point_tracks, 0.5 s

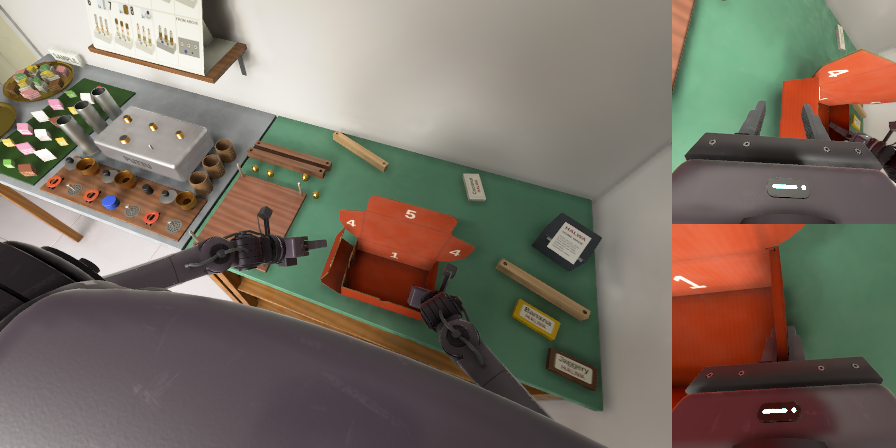R 251 193 837, 16 5 99, 95 28 -17, 9. L -59 54 816, 65 -3 75, 75 -9 -66, 52. Base. Camera 841, 0 -51 -86
0: (433.3, 302.6, 0.719)
1: (421.1, 291.6, 0.840)
2: (431.8, 295.1, 0.835)
10: (277.3, 247.4, 0.726)
11: (322.8, 242.6, 0.793)
12: (303.9, 243.7, 0.840)
base: (0.000, 0.000, 0.000)

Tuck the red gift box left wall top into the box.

0: (432.8, 304.5, 0.727)
1: (421.3, 292.4, 0.847)
2: (431.6, 295.8, 0.843)
10: (281.6, 255.5, 0.761)
11: (326.5, 249.4, 0.820)
12: (309.6, 251.5, 0.871)
